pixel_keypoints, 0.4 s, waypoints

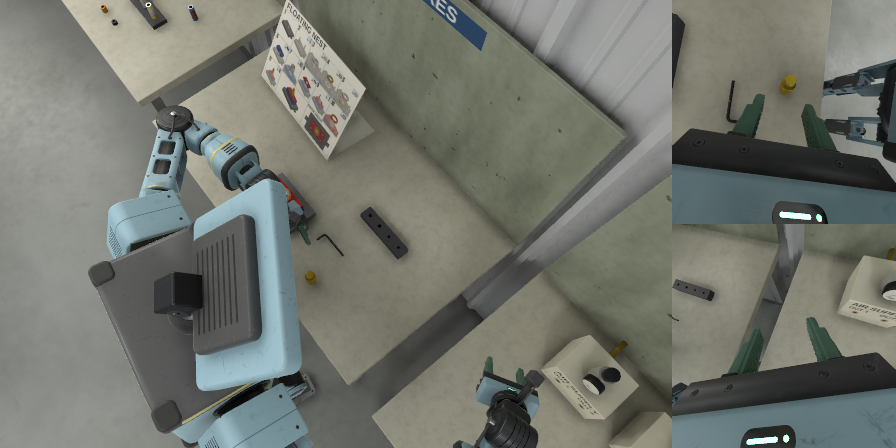R 371 320 1055, 27 -29 92, 93 33 -17, 58. L -106 62 1321, 36 74 56, -83 54 -18, 50. Base. Camera 1390, -4 -36 -93

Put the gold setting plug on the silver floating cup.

R669766500649704500683724500 L454515499456573500479559496 B500500500
